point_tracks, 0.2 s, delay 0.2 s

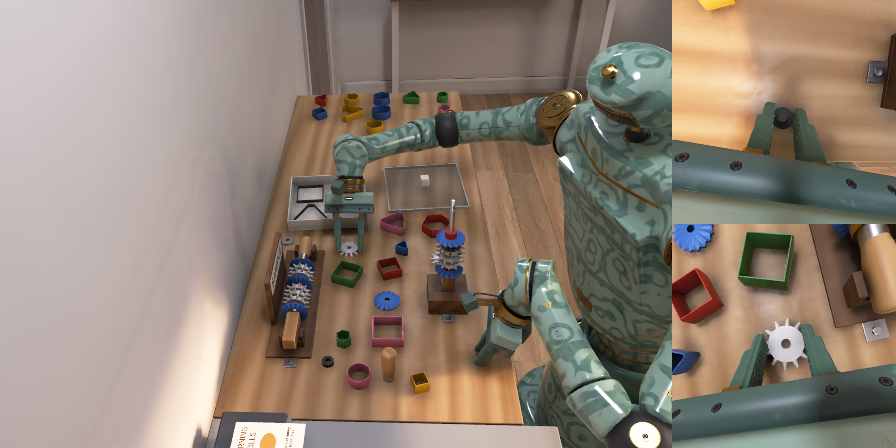R 31 47 1440, -1 100 7, -99 -1 10, 40. L 274 244 1168, -27 71 65, 24 -61 76, 21. Base. Camera 937, -6 -79 -61
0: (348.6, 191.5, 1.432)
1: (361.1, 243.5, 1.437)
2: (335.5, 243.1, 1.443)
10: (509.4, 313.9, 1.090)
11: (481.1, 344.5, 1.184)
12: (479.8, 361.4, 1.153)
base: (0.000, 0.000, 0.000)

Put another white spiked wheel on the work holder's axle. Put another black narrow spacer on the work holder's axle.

0: (348.9, 192.4, 1.432)
1: (359.6, 244.4, 1.439)
2: (337.4, 244.0, 1.444)
10: (509.0, 314.5, 1.092)
11: (480.6, 349.1, 1.178)
12: (480.0, 357.3, 1.163)
